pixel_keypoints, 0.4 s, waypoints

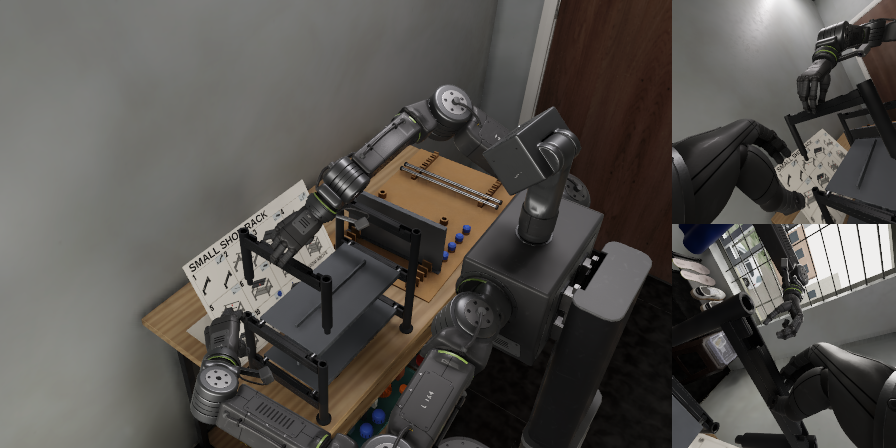R -101 68 1369, -43 57 70, -57 43 -70, 15, tips 15 26 104, 18 53 105, 4 54 105, -8 34 56, -18 33 50. L -171 200 1285, 20 14 97, 26 95 -19, 41, tips 9 -5 104, 18 -59 105, 3 -59 105, -8 -34 56, -18 -33 50. Base. Camera 1407, 0 -74 -67

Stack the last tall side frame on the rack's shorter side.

R468549526448592520442600528t501520492i499490497m500491496r500500500l501500499 L384660501411685500404632501t500499500i500500499m500499500r499500500l500500500 B500500500
